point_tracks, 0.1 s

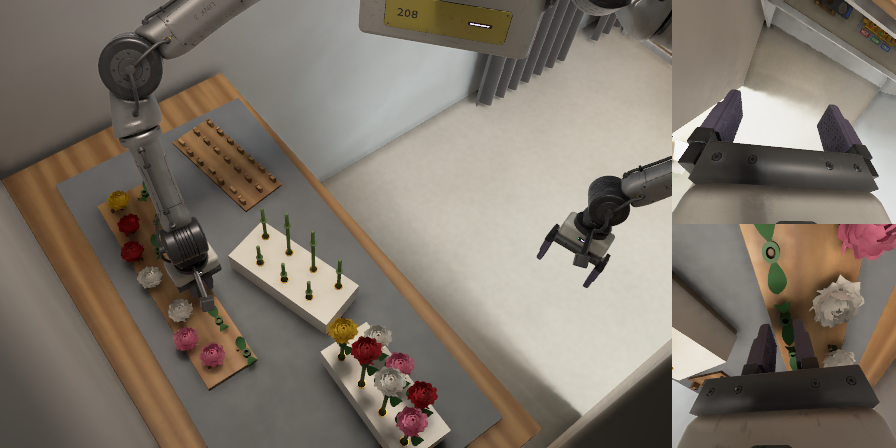R -284 124 1378, -1 54 84, -82 48 -32, 24. L 470 83 1351, -23 73 65, -79 -53 31, 94. Base. Camera 2131, 2 -54 -84
0: (188.0, 253.9, 1.277)
1: (207.5, 277.5, 1.385)
2: (188.7, 288.2, 1.371)
10: (593.9, 220.6, 1.273)
11: (540.8, 248.6, 1.369)
12: (591.2, 279.1, 1.333)
base: (0.000, 0.000, 0.000)

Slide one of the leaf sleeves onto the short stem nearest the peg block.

0: (188.5, 255.6, 1.281)
1: (207.6, 279.0, 1.389)
2: (188.8, 289.7, 1.375)
